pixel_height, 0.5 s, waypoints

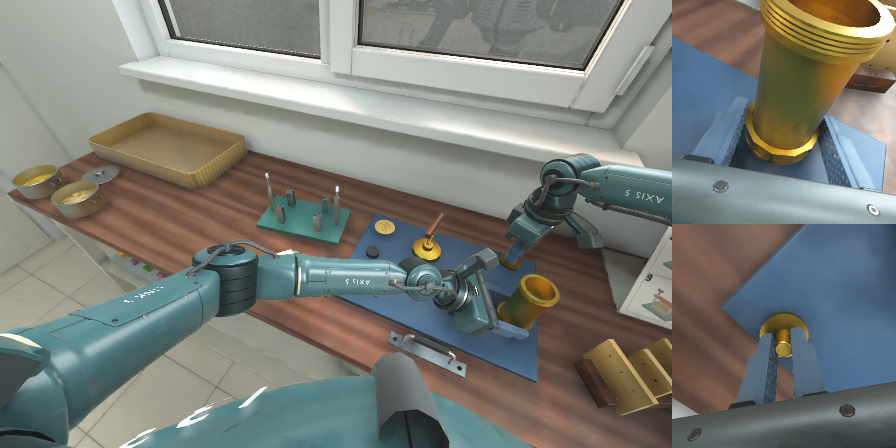R 384 476 385, 1 100 0, -81 1 -59, 13. L 324 484 252, 90 42 -10, -11 0 -99, 60. Base. Camera 513, 0 70 71, 100 0 0

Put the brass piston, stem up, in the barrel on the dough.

R528242101500482501494 L511314029501500500491 B500500500
